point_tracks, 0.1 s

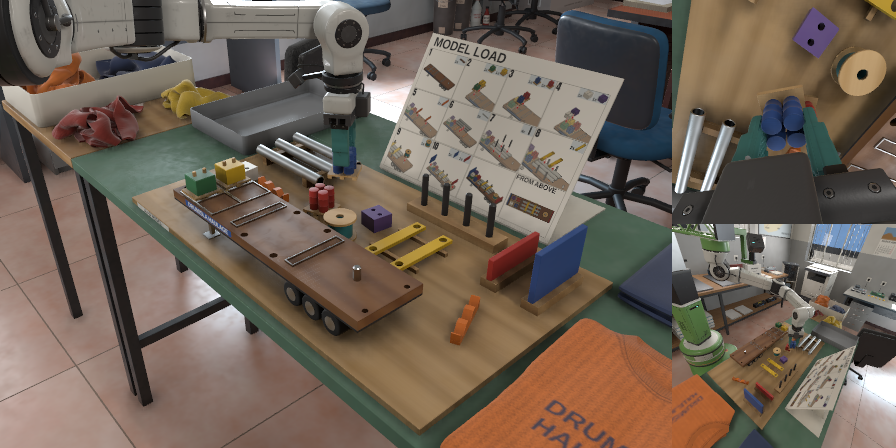R 15 -128 1151, 3 86 52, -24 51 -83, 39. Base. Camera 606, -2 -86 -51
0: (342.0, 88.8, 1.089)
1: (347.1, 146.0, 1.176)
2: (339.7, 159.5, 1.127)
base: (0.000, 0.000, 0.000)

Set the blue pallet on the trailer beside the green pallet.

0: (319.4, 87.0, 1.072)
1: (322.9, 146.4, 1.155)
2: (320.4, 157.9, 1.112)
